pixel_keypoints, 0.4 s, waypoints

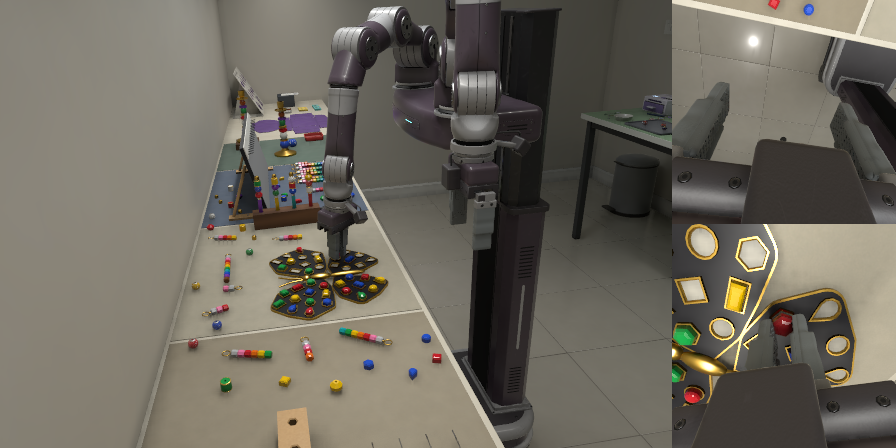R 4 69 1283, -1 89 46, 67 -33 66, 16. L 224 8 855, 6 92 40, -14 -39 91, 94. Base. Camera 599, -6 -92 -40

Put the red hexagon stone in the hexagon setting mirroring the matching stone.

R501479502498544506503540498 L635403500
